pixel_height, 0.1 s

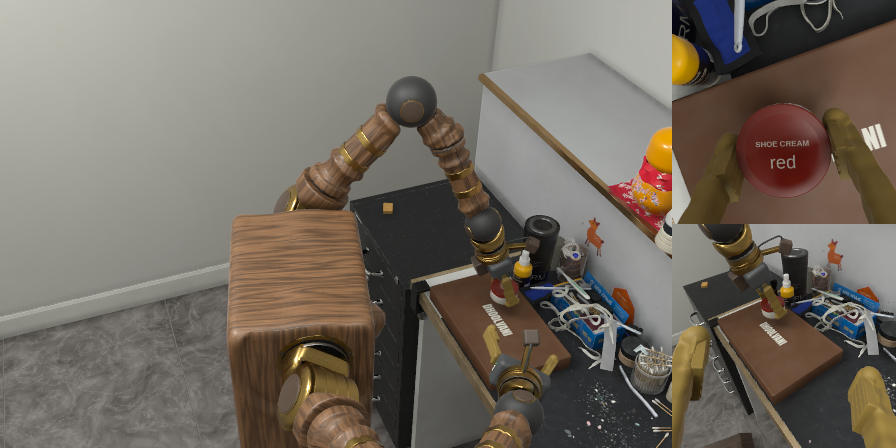R 298 991 907, 22 32 92, 89 32 -33, 100. L 344 1149 1227, 33 94 9, 25 1 -97, 56. Camera 1286, -1 62 79, 100 2 0

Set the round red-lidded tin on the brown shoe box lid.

R519348296500500500500 L508291137499501500487
